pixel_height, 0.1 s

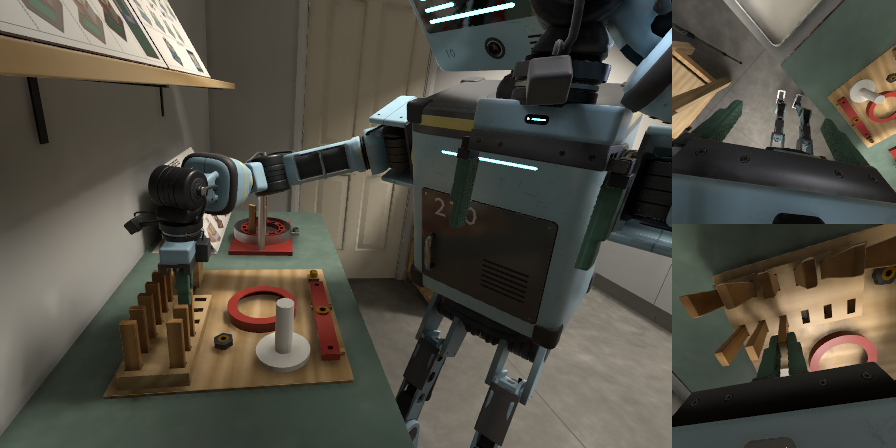R -251 372 577, -1 100 -1, -16 1 99, 11. L 186 110 324, 0 100 0, -69 0 72, 110. Base. Camera 494, 3 34 94, 100 -8 0

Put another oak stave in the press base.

R184284145500500500489 L515232384
